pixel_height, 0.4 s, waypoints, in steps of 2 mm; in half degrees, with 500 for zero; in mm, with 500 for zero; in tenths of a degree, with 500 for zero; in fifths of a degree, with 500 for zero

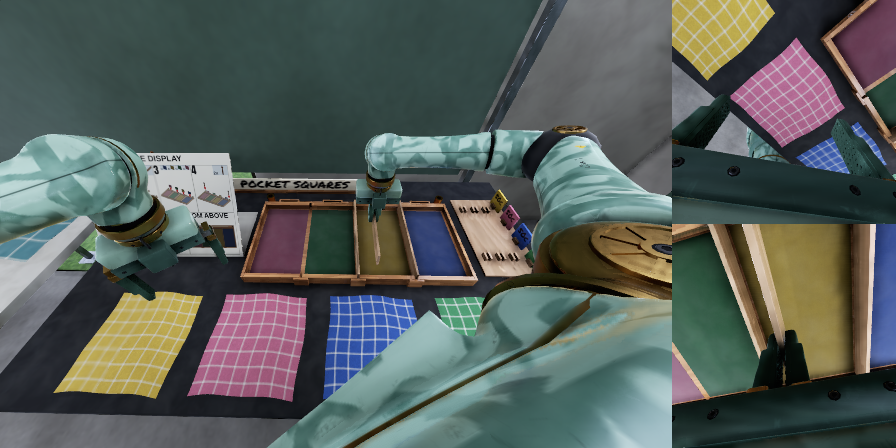R 109 476 454, 1 100 1, 100 -1 -2, 5. L -260 353 201, 0 100 0, 82 0 58, 110. Base. Head -35 48. Camera 1385, 0 74 67, 100 0 0

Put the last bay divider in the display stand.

R317218453501500500495 L186273516 B500500500
